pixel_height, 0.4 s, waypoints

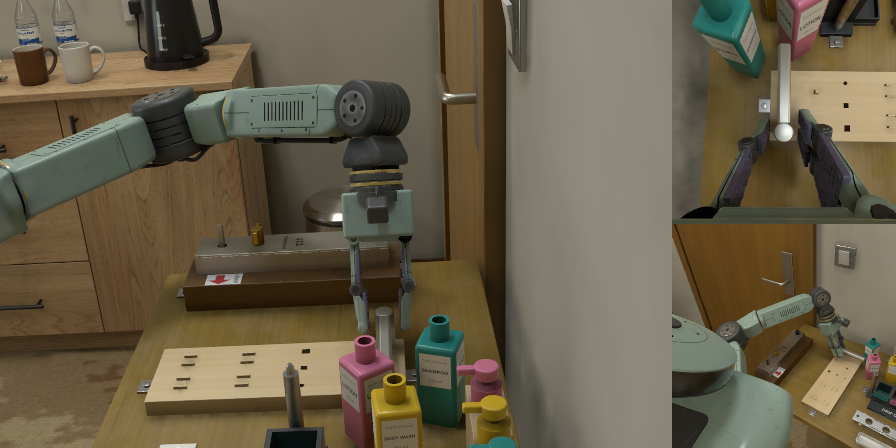R 16 544 931, -1 92 -40, -100 0 3, 36. Base. Camera 610, -3 41 91, 100 8 0

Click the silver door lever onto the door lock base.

R383316063500500500476 B500500500
